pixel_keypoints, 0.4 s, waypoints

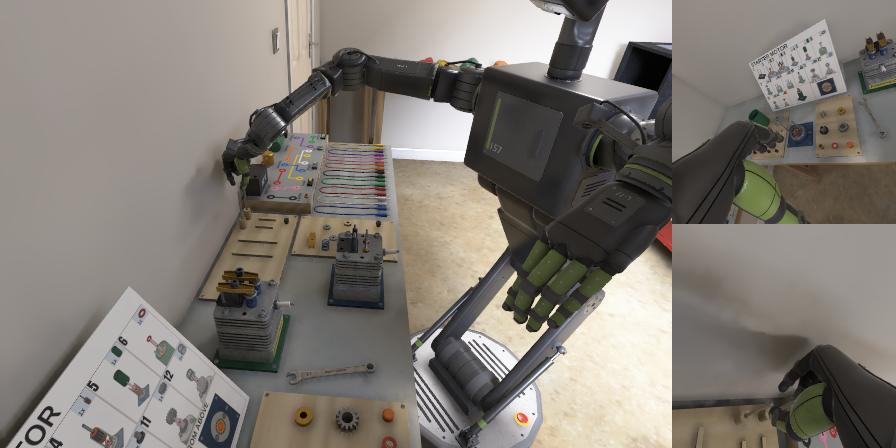R -268 -110 1050, -10 80 59, -82 -41 41, 10, tips 15 29 124, 15 65 125, 6 43 74, -10 40 66, -21 39 59. L 252 78 451, -2 83 56, 90 -23 36, 96, tips 15 12 123, 21 -106 124, 4 -106 125, -13 -107 122, -28 -104 102. Base. Camera 652, 2 -83 -56

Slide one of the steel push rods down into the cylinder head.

R399383505404445506399441503t500500500i500500500m500500500r500501500l501500499 L755468499746578499677621499 B501500500
